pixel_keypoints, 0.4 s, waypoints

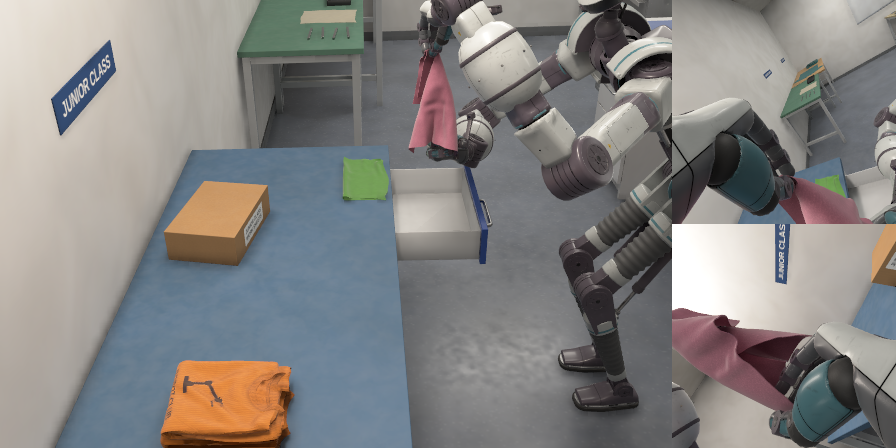R 307 -203 1919, 15 8 -99, -98 12 -14, 18, tips 21 38 153, 30 79 154, 6 75 155. L 234 -426 1797, -5 62 79, 24 77 -59, 0, tips 21 -51 151, 29 -68 154, 6 -65 152. Base. Camera 1892, -4 -86 -51

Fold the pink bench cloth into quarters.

R603383500622381500612383500t500506500i500492500m500492500 L603175500596241500593234500t503481492i500515494m500504498 B500500500
